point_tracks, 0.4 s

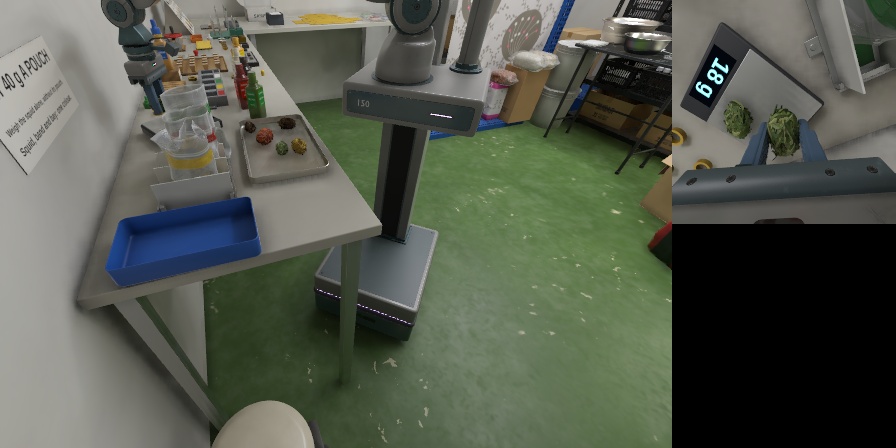R -491 -330 855, 0 75 67, 0 67 -75, 34. Base. Camera 1236, 0 -75 -66
0: (141.8, 57.5, 0.776)
1: (163.7, 101.4, 0.875)
2: (155.5, 108.6, 0.835)
base: (0.000, 0.000, 0.000)

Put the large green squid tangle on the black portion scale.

0: (146.3, 69.9, 0.795)
1: (167.0, 111.7, 0.894)
2: (159.6, 118.8, 0.856)
